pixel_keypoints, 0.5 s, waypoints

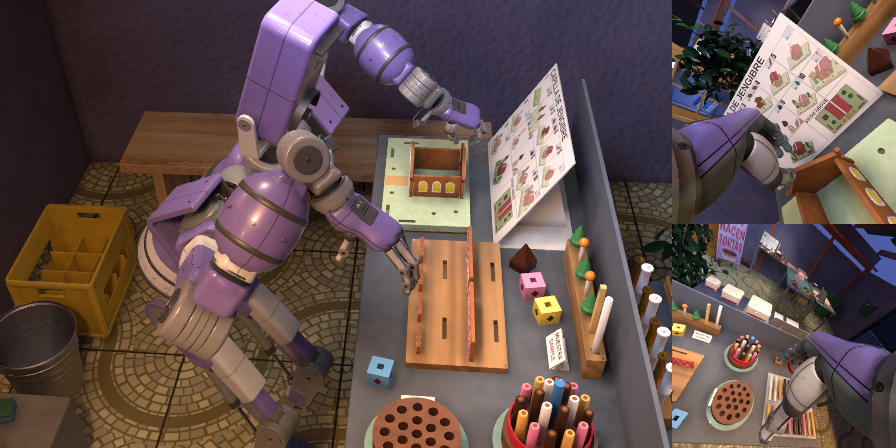R 62 66 1257, 3 75 66, 92 24 -32, 96, tips 15 -12 123, 21 106 124, 4 106 125, -13 107 122. L 315 -206 2011, 13 47 87, -99 0 15, 24, tips 15 -28 124, 24 -67 126, 6 -67 126, -10 -40 66. Base. Camera 2171, -3 -75 -66

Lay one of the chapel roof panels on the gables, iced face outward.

R539474500 L626330500616374501637373500t500501500i500500500m500500500r500500499 B499486492
